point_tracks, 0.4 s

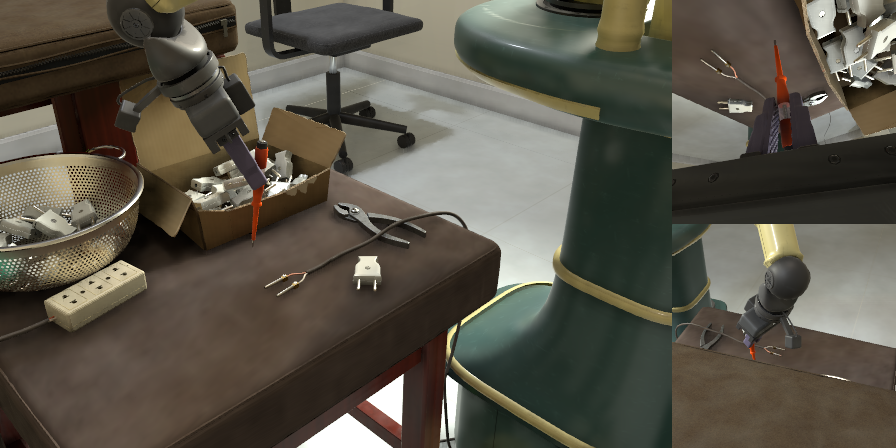R -99 -60 834, 42 71 57, -34 -47 82, 14. Camera 464, -2 -87 -49
0: (198.7, 90.9, 0.766)
1: (255.2, 178.5, 0.821)
2: (248.5, 167.1, 0.848)

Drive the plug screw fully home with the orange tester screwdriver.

0: (197.9, 103.3, 0.772)
1: (256.6, 184.8, 0.832)
2: (252.5, 177.8, 0.849)
